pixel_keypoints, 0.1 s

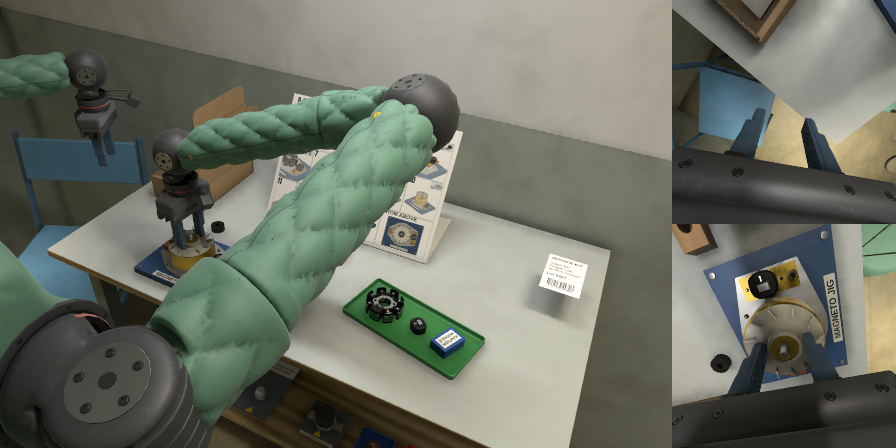R -312 28 1203, -2 80 60, -53 50 -69, 44. L -541 -162 1325, -2 81 59, 1 59 -81, 44. Base. Camera 818, 2 -80 -59

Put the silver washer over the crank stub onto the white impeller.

R346440493 L260326500
